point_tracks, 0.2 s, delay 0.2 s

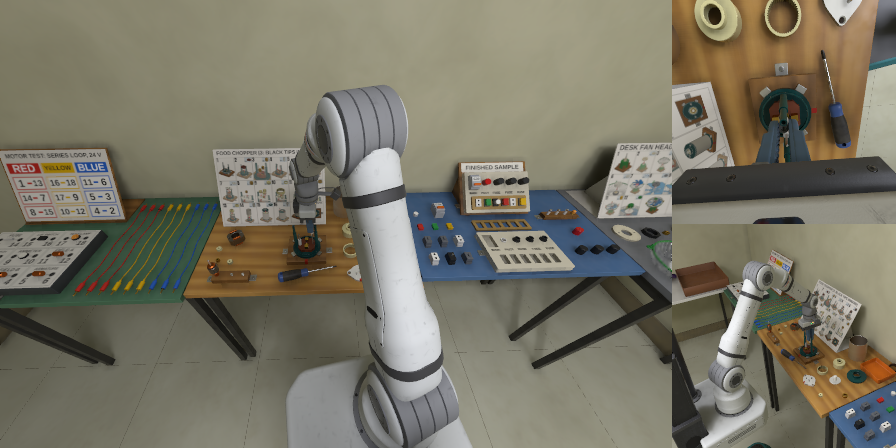R -86 11 813, 0 71 71, 4 71 -71, 11. Base. Camera 710, 0 -71 -71
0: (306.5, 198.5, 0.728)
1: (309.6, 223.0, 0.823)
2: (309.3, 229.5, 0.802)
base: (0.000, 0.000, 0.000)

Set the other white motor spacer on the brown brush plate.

0: (306.6, 199.8, 0.731)
1: (309.6, 225.2, 0.823)
2: (309.4, 229.4, 0.808)
